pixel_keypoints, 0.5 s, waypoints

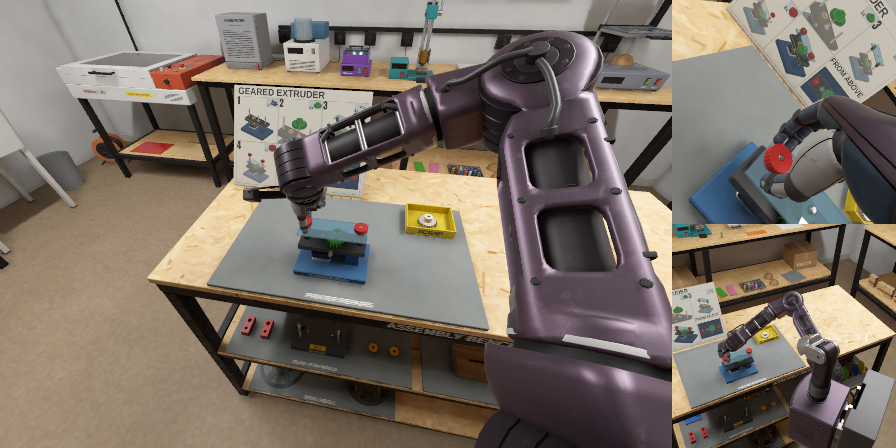R -64 -6 554, 1 75 66, -4 -66 75, 30, tips 13 18 104, 20 61 105, 5 60 105, -8 35 48, -18 34 43. Base. Head -24 42. Camera 492, 0 -75 -67

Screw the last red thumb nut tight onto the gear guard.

R463418500480501515458487488t500500500i500500500m500500500r500499507l501498505 B500500500 E501500
